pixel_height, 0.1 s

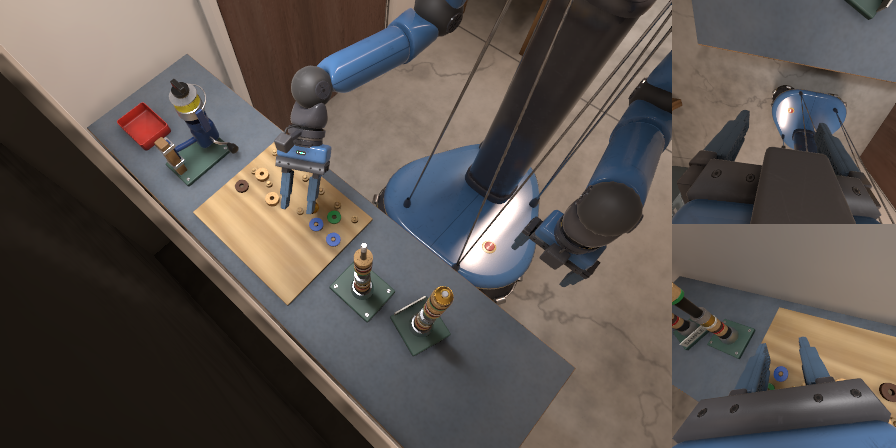R -110 758 368, -17 67 -72, -97 0 24, 42. L 349 767 248, 0 100 0, -72 0 70, 94. Base. Camera 892, -4 92 39, 100 5 0

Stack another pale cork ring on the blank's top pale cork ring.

R282196105500512500500 L542259125 B500500500
